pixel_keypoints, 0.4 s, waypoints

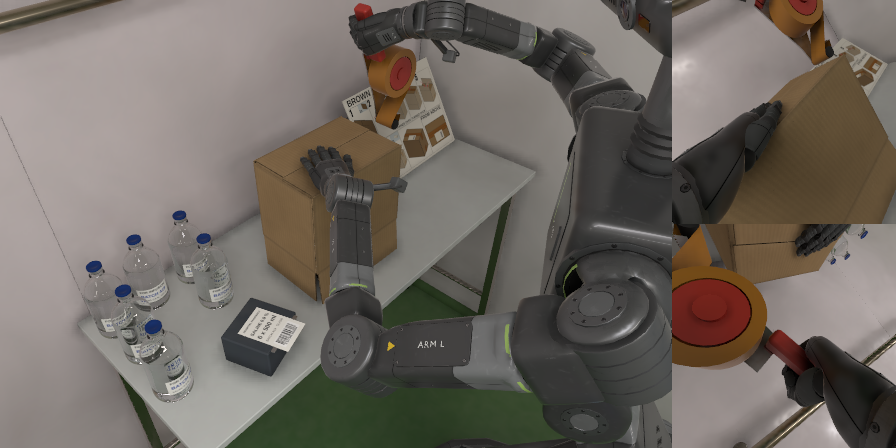R 51 -420 1162, -39 -60 70, -76 64 12, 0, tips -3 46 118, 20 36 86, 6 36 71, -9 31 68, -19 30 77. L -3 -64 1177, -9 41 91, 23 89 -39, 28, tips 51 -105 74, 27 -143 97, 4 -153 102, -18 -145 97, -40 -123 85. Base. Camera 1705, -2 -77 -64

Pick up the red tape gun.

R549234501527198502519207502t504513496i499496495m499500497r500501495l503497491 L503412502499464504496445499t500500500i502505505m502509509r501503503l500500501
